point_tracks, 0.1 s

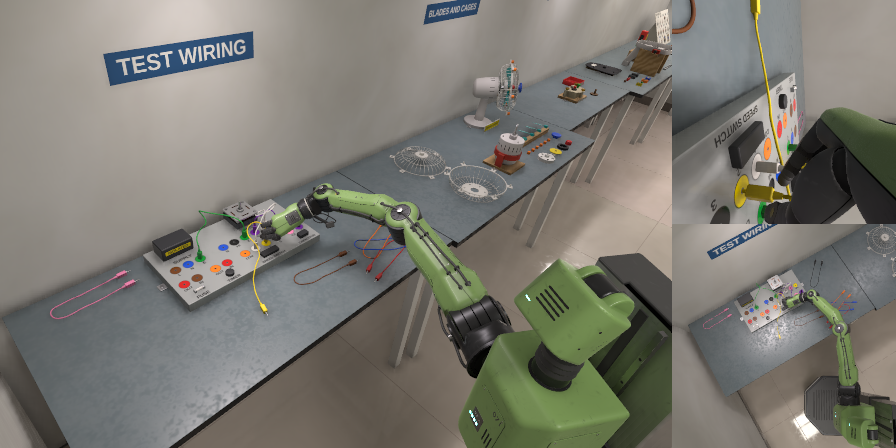R -215 29 1393, -72 25 64, -51 43 -74, 10, tips 15 29 124, 15 64 125, 7 43 74, -10 40 66. Base. Camera 957, 9 -79 -61
0: (291.4, 222.6, 1.316)
1: (268.8, 230.1, 1.404)
2: (262.8, 234.4, 1.382)
3: (0.015, 0.029, 0.124)
4: (0.015, 0.064, 0.125)
5: (0.007, 0.043, 0.074)
6: (-0.010, 0.040, 0.066)
base: (0.000, 0.000, 0.000)

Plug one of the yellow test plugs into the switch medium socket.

0: (291.4, 222.9, 1.316)
1: (268.5, 230.3, 1.403)
2: (263.0, 234.2, 1.383)
3: (0.015, 0.031, 0.124)
4: (0.015, 0.062, 0.126)
base: (0.000, 0.000, -0.001)
